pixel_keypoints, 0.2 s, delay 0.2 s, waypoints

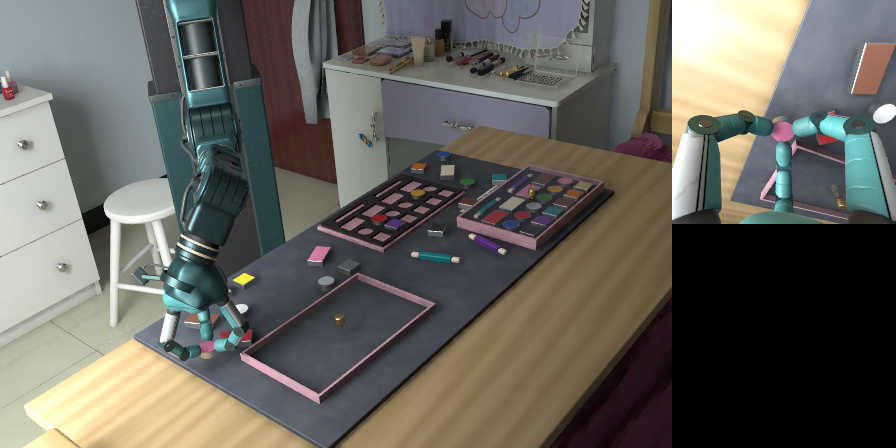R -190 187 1151, 10 87 47, 74 -38 55, 24, tips 0 -22 136, 17 10 136, -17 10 136. Base. Camera 730, -10 -88 -47

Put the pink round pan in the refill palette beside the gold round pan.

R389531537393635541410625529t500504498i494497497m506497497 B500500500
